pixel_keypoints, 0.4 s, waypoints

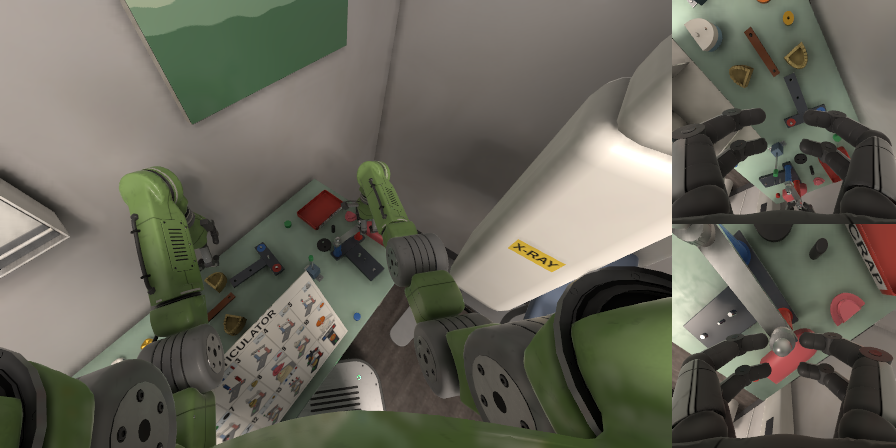R 106 2 911, 0 56 83, -13 -82 56, 30, tips 18 -23 131, 18 23 130, -18 22 131, -18 -22 131. L -339 78 663, 0 56 83, -27 -80 54, 37, tips 18 26 130, 18 -26 131, -18 -26 130, -18 26 130. Base. Head -7 56. Camera 1656, 0 -56 -83

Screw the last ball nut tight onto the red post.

R528465510530499518520492499t500499500i500500500m500499500r500501500 L353506500375531497375553503t500499499i500501499m500501500r500500500 B500500500
